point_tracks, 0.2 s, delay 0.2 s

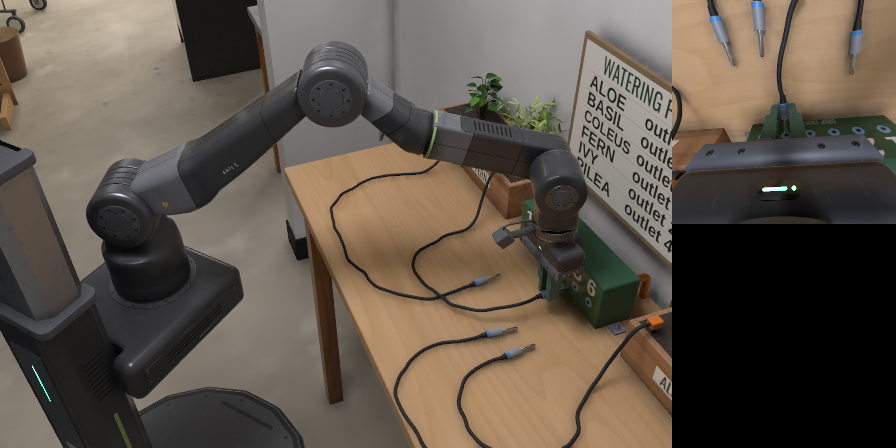R 363 111 1188, 13 77 63, -30 -58 76, 13. Base. Camera 905, -7 -78 -62
0: (552.5, 235.0, 1.112)
1: (552.8, 294.3, 1.175)
2: (542.7, 282.0, 1.200)
base: (0.000, 0.000, 0.000)

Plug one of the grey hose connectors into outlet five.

0: (558.3, 234.5, 1.114)
1: (556.6, 292.5, 1.180)
2: (548.3, 282.4, 1.200)
